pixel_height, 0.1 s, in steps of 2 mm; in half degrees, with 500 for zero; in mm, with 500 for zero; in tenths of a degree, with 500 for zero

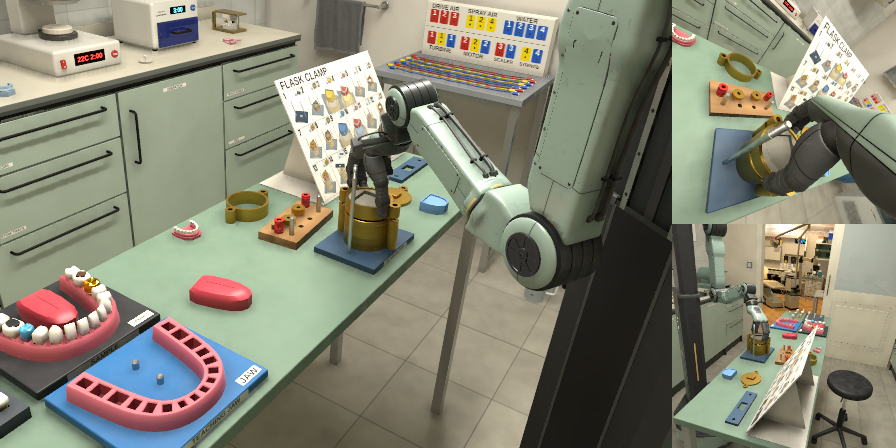R 100 525 1080, 10 99 4, -39 0 92, 86, tips 20 5 149, 31 110 150, 8 110 150, -14 52 67. Base. Camera 1489, 3 48 88, 100 -6 0

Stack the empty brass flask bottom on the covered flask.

R369198481500500500485t501535497i499482500m500482498r500499501
